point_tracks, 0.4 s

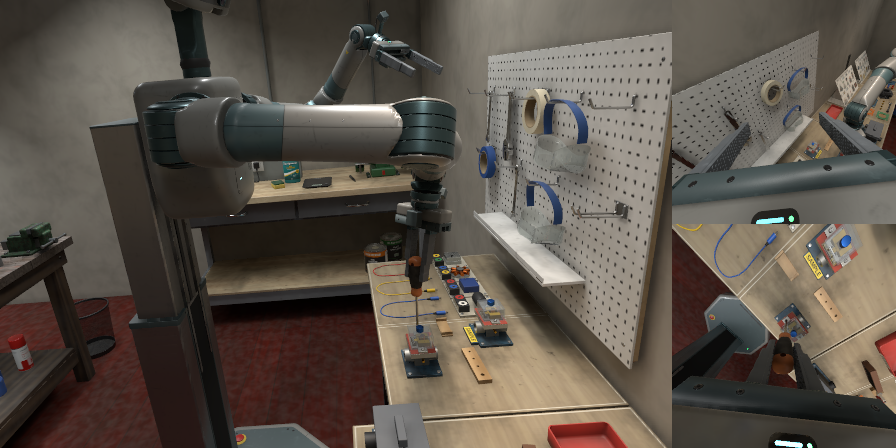R 196 122 1070, -7 98 20, 67 19 -72, 32. L 258 -445 1280, 67 58 -47, -70 28 -65, 128. Base. Camera 700, -9 -94 -32
0: (421.1, 224.8, 1.046)
1: (407.1, 270.2, 1.089)
2: (424.5, 276.1, 1.051)
10: (393.8, 53.2, 1.336)
11: (408.8, 71.1, 1.232)
12: (437.9, 68.3, 1.328)
base: (0.000, 0.000, 0.000)

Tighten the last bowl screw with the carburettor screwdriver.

0: (424.6, 228.7, 1.027)
1: (415.7, 270.6, 1.089)
2: (416.5, 278.6, 1.049)
10: (393.9, 53.3, 1.336)
11: (408.9, 71.3, 1.232)
12: (438.1, 68.4, 1.328)
